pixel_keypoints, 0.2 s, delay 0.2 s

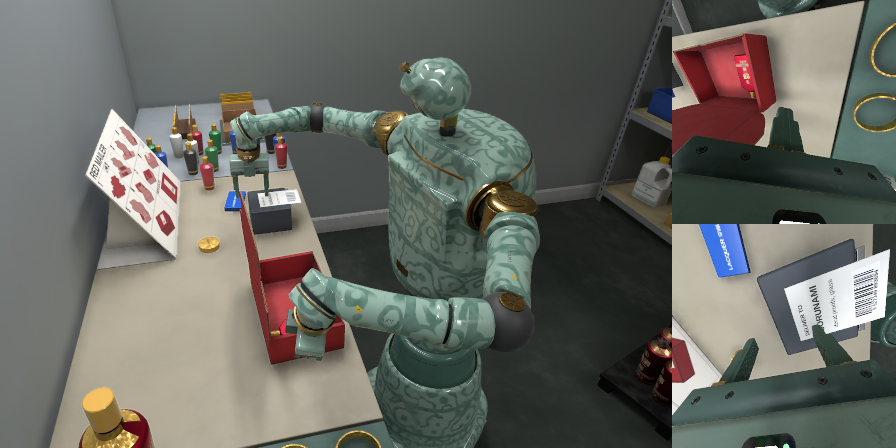R -257 -96 1496, -2 83 55, 99 -6 12, 76. L -54 223 924, -13 53 84, -7 84 -54, 0. Base. Camera 875, 1 -83 -56

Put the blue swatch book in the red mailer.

R400380550388432549417430547 L477640500470684498471665502 B500500500
